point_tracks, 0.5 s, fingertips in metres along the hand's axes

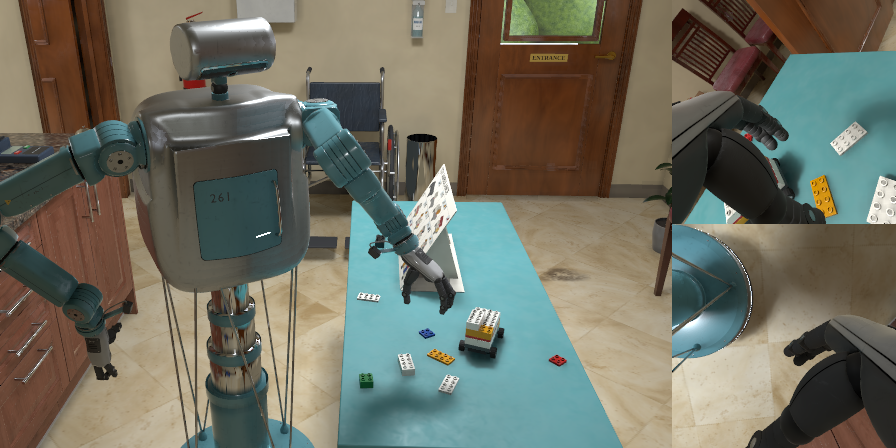R -547 312 1638, 3 17 98, -8 98 -17, 96, tips 15 -12 123, 21 106 124, 4 106 125. L 214 191 1588, 1 91 40, -88 -18 43, 76, tips 15 -1 124, 21 -92 125, 4 -93 125. Base. Camera 1707, 0 -92 -40
0: (95.0, 350.1, 1.520)
1: (117.2, 325.5, 1.648)
2: (110.6, 373.0, 1.628)
3 thumb: (0.015, -0.012, 0.123)
4 index: (0.021, 0.106, 0.124)
5 middle: (0.004, 0.106, 0.125)
10: (426.7, 258.0, 1.539)
11: (405.7, 298.1, 1.609)
12: (443.5, 307.5, 1.567)
13 thumb: (0.015, -0.001, 0.124)
14 index: (0.021, -0.092, 0.125)
15 middle: (0.004, -0.093, 0.125)
base: (0.000, 0.000, 0.000)

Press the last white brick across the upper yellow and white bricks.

0: (95.1, 350.1, 1.520)
1: (117.2, 325.5, 1.648)
2: (110.7, 373.1, 1.628)
10: (410.1, 287.0, 1.551)
11: (399.1, 320.6, 1.640)
12: (417.7, 340.9, 1.559)
13 thumb: (0.016, -0.001, 0.124)
